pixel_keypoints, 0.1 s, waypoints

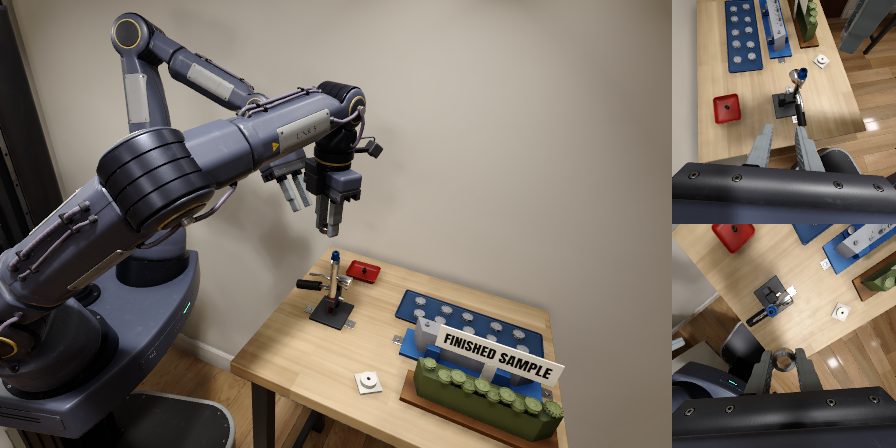R -17 4 702, -9 87 48, 60 43 -67, 27. L -79 -46 839, 39 91 9, -61 33 -72, 27. Base. Camera 606, 9 -87 -48

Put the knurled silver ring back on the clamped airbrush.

R507434580498512561504519589 L442393502457472504470463504 B500500500
